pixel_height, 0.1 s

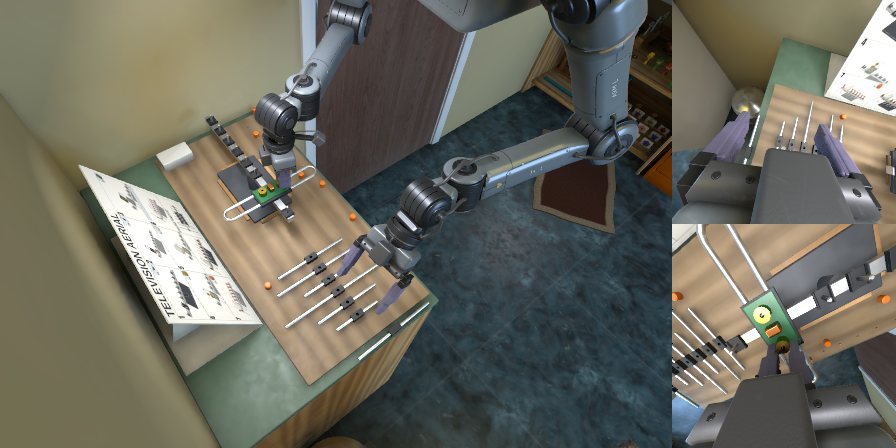R -97 827 653, 0 100 0, -32 0 95, 17. L 81 760 340, -47 76 -44, -68 0 73, 94. Base. Camera 967, 3 84 54, 100 -4 0

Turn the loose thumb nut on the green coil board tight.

R282180140500545500483 L362287207 B500500500
